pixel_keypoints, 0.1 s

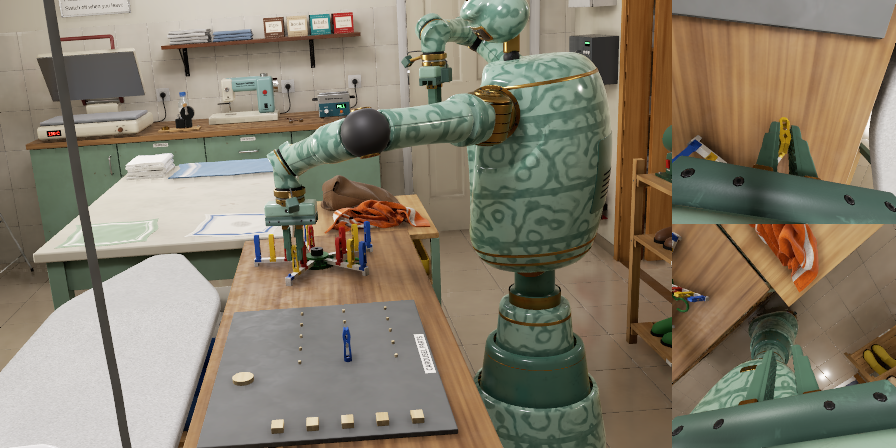R 267 -304 2046, 7 96 27, 44 -27 86, 21. L -92 68 1699, 7 97 25, -99 4 12, 12. Base. Camera 598, -7 -96 -27

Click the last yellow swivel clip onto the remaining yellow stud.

R596263500 L455460527454535526462536527 B500500500
